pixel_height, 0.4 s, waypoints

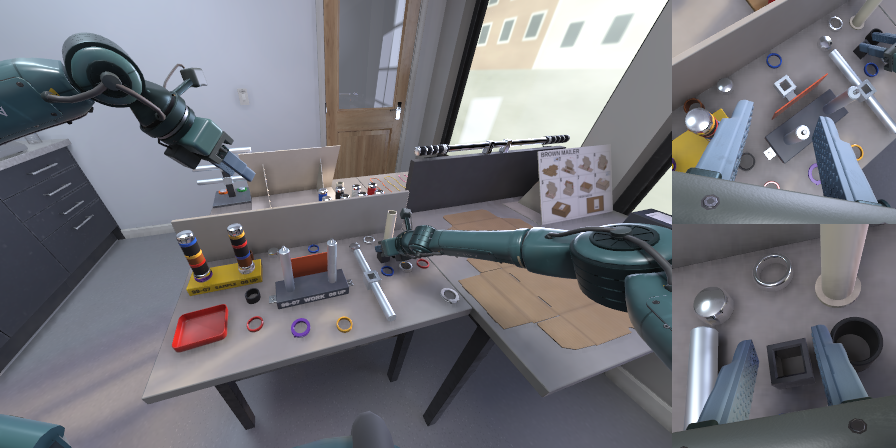R 160 472 566, -24 67 70, 95 1 32, 41. L -191 159 421, 34 77 54, 84 0 -54, 46. Base. Head 7 34. Camera 527, 0 56 83, 100 0 0

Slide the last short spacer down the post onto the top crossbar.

R383255018500500500500 L237170368 B500500500
